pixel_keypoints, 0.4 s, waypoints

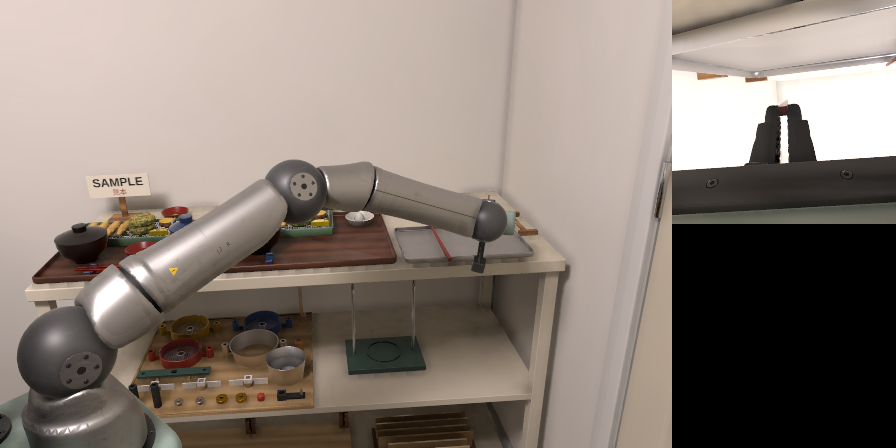R 330 -4 1195, 27 1 96, -96 -7 27, 6. Base. Camera 1333, -4 -93 -37

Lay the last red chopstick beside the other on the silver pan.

R645516445634514458625515452 B500500500
